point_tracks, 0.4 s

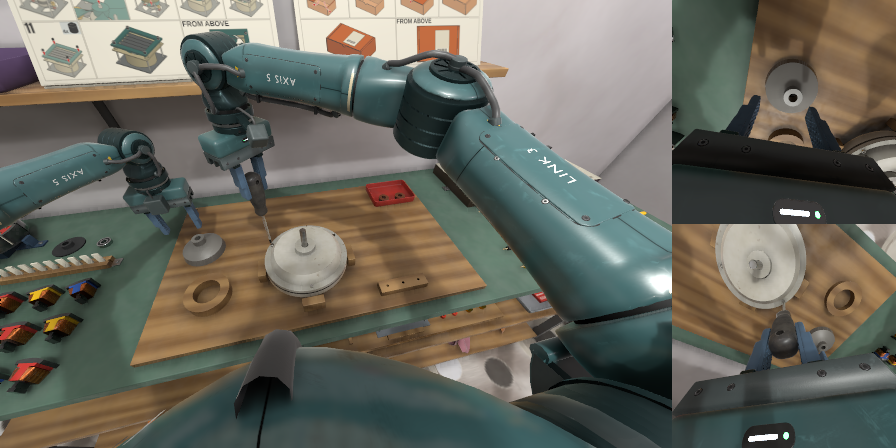R -166 -73 453, 0 71 70, -57 57 -58, 31. L -388 4 563, 0 71 71, 95 -21 22, 64. Base. Camera 518, 0 -71 -70
0: (234.2, 126.6, 0.368)
1: (262.7, 180.9, 0.467)
2: (242.6, 193.1, 0.438)
10: (153.7, 185.3, 0.478)
11: (198.9, 221.3, 0.572)
12: (162.2, 228.4, 0.554)
base: (0.000, 0.000, 0.000)

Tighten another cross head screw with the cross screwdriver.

0: (236.0, 126.4, 0.369)
1: (253.6, 181.0, 0.468)
2: (255.0, 192.5, 0.440)
10: (153.7, 185.4, 0.479)
11: (198.9, 221.3, 0.572)
12: (162.2, 228.4, 0.554)
